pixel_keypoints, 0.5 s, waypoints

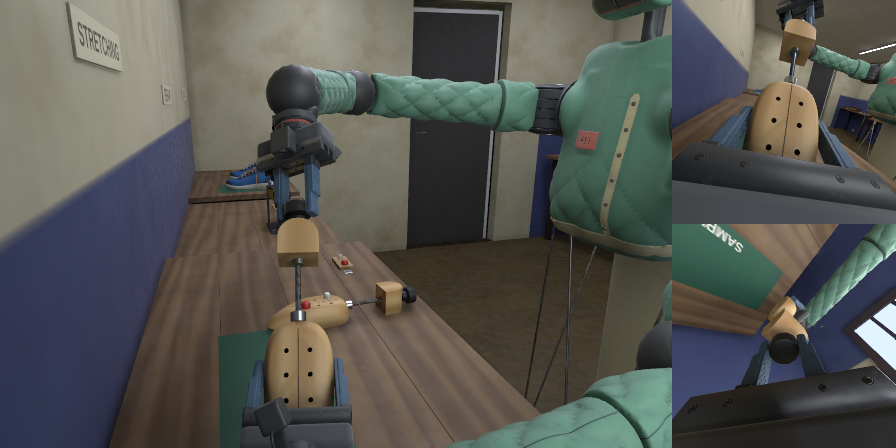R -54 -18 649, 6 91 -41, 88 -24 -40, 36. L -45 180 561, -6 -46 89, 100 -2 6, 85. Base. Camera 460, -1 -97 -26

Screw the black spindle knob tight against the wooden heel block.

R459372497461489514459468483 L460850497501715498423720499 B500500500
